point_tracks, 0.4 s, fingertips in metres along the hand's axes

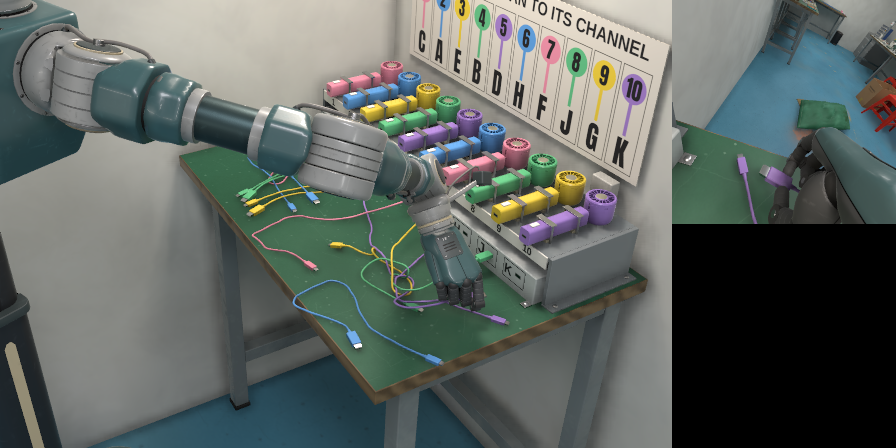R 218 131 1345, 19 78 60, 31 53 -79, 4, tips 18 33 106, 18 60 107, 7 45 62, -10 43 56, -22 41 51. Base. Camera 892, 0 -83 -55
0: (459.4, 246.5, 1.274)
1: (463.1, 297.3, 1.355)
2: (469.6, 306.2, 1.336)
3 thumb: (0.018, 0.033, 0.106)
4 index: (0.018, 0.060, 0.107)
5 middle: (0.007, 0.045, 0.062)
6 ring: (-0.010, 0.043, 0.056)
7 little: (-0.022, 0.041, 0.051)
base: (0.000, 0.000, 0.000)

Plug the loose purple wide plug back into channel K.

0: (469.7, 242.1, 1.306)
1: (470.8, 292.0, 1.388)
2: (478.0, 298.5, 1.373)
3 thumb: (0.019, 0.042, 0.101)
4 index: (0.020, 0.052, 0.103)
5 middle: (0.007, 0.046, 0.062)
7 little: (-0.021, 0.041, 0.051)
